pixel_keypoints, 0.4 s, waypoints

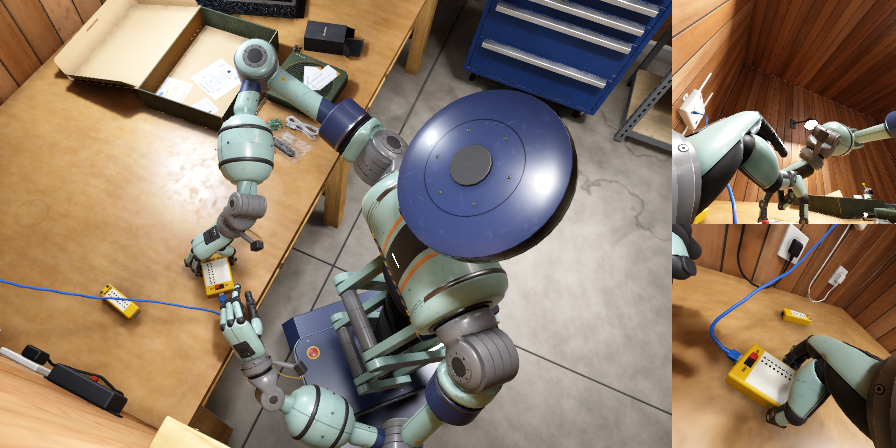R -288 99 1206, -3 51 86, -95 25 -19, 60, tips 15 9 124, 24 84 126, 6 84 125, -10 43 56. L -199 148 1077, -15 -82 56, 43 45 78, 13, tips 15 -27 124, 15 -66 125, 7 -43 74, -10 -40 66. Camera 1142, 4 -46 -88

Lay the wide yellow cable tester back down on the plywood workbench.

R370525503393556502366567504t501524497i499487499m500489499r500500500 L409681500412606502401596498t500501500i500500500m500500500r500499499
